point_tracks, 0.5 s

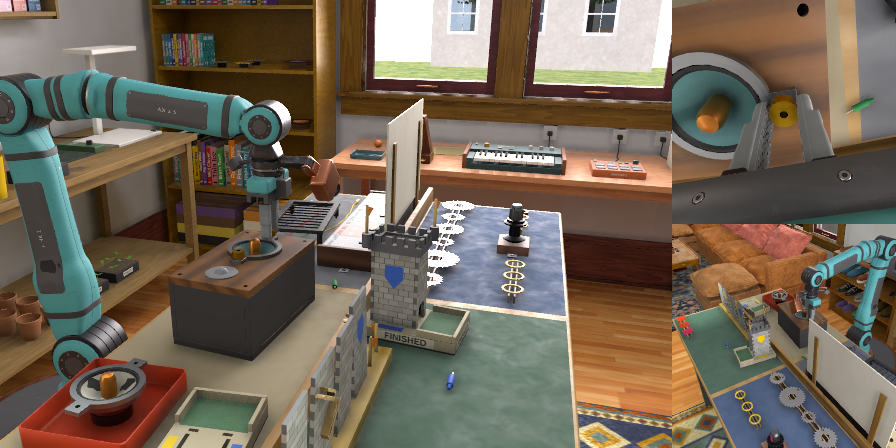R -139 12 1337, 0 95 32, 32 -30 90, 23. Base. Camera 604, 0 -95 -32
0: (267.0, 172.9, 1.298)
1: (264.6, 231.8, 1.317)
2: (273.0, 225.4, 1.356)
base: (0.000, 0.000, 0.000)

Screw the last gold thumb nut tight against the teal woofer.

0: (266.6, 173.2, 1.299)
1: (260.9, 228.6, 1.338)
2: (276.2, 228.9, 1.336)
